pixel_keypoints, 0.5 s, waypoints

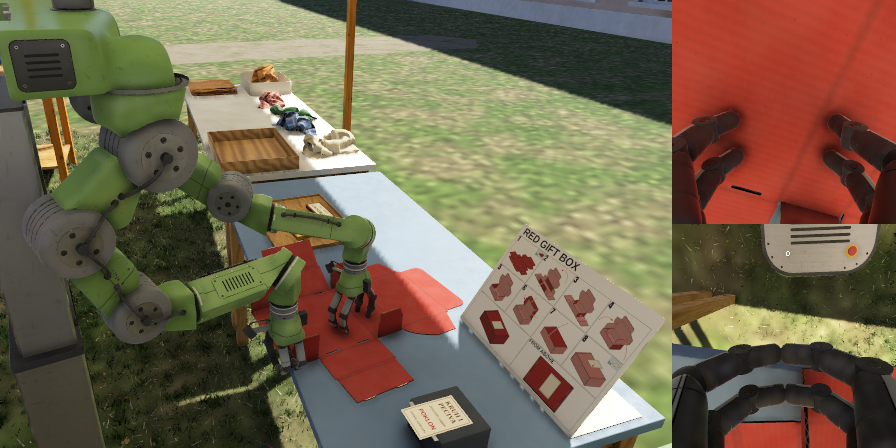R -115 319 1184, -3 89 45, -49 -40 77, 0, tips 18 -8 130, 18 5 130, -18 7 130, -18 -6 130. L 42 245 1376, -3 89 45, 66 -32 68, 74, tips 18 44 146, 18 -45 146, -18 -45 146, -18 44 146. Base. Camera 848, 3 -89 -45

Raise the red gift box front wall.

R463620502464690502460682502t500501499i500497499m500498499r500502499 L516586502524632500503654504t500500500i500503501m500501500r500500500 B500500500
